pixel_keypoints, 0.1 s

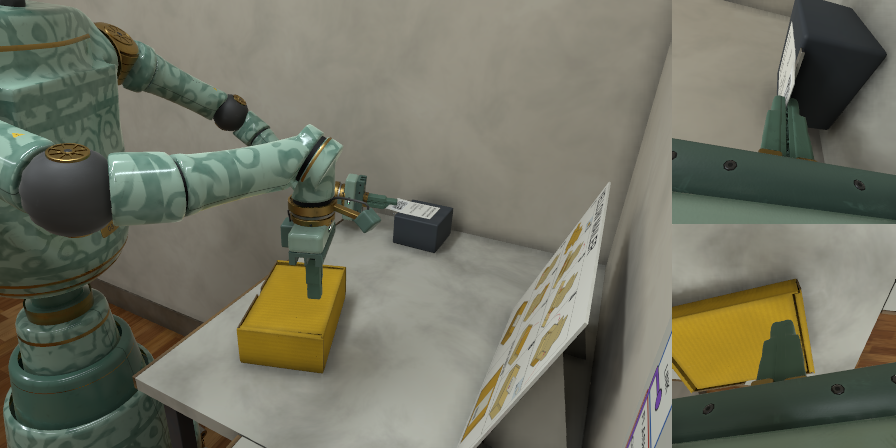R -33 101 741, 0 90 43, -17 42 -89, 0. L 141 -51 1212, 98 16 -14, -8 88 46, 0. Base. Camera 1335, 1 -90 -43

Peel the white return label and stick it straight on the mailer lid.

R476490500 L508458500554473499555466502 B500500500
